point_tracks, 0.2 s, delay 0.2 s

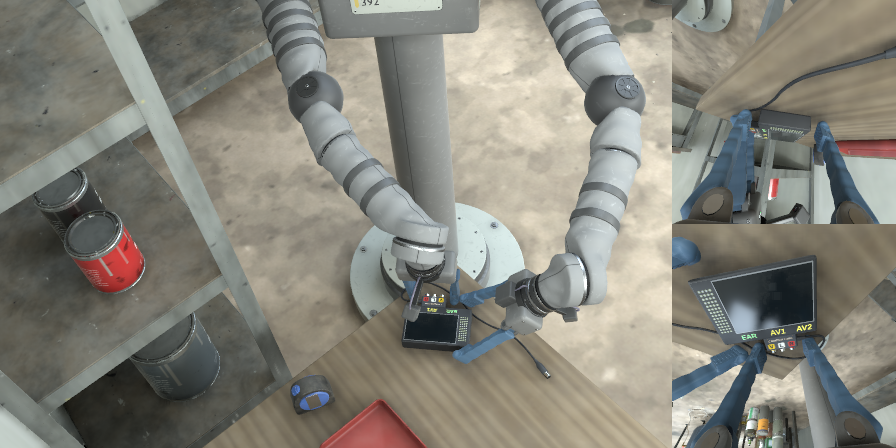R 183 129 1444, 21 41 89, -97 -5 25, 58. L 234 185 1381, -57 40 72, -19 79 -58, 100. Camera 1248, -17 -61 -78
0: (426.7, 268.9, 1.337)
1: (454.1, 293.6, 1.434)
2: (412.4, 290.6, 1.454)
10: (515.2, 304.8, 1.295)
11: (462.9, 356.3, 1.347)
12: (468.7, 297.8, 1.416)

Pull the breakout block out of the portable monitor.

0: (426.8, 269.4, 1.337)
1: (452.3, 294.1, 1.434)
2: (414.3, 291.4, 1.452)
10: (514.5, 304.8, 1.296)
11: (462.6, 352.8, 1.351)
12: (467.8, 301.2, 1.413)
